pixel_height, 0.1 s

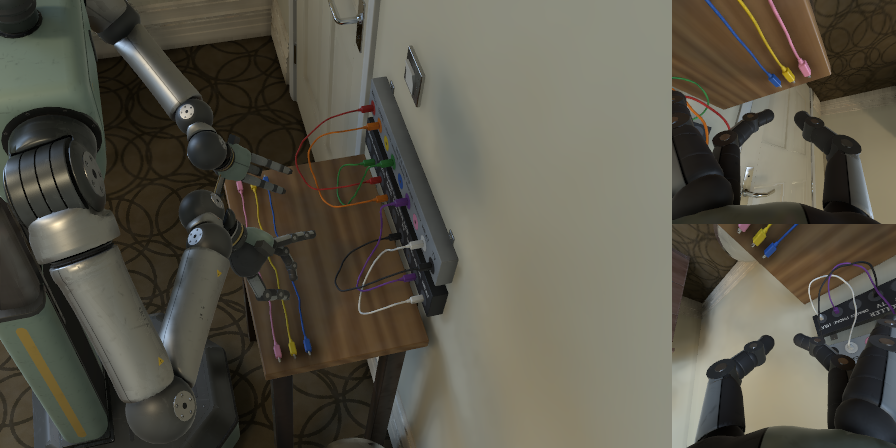R -41 1311 785, 62 78 -12, 33 -11 94, 22, tips 0 -21 145, 23 101 131, 0 19 146, -23 102 129. L -150 1438 1161, 24 83 50, -92 4 38, 23, tips 0 21 145, 23 -102 129, 0 -19 147, -23 -103 129. Base. Camera 1551, 3 82 58, 100 -4 0

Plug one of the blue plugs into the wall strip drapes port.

R275292204502514507501t500500500i500503497m500501499r500500500 L250179071502485503499t500500500i500499500m500500500r500500500 B500500500
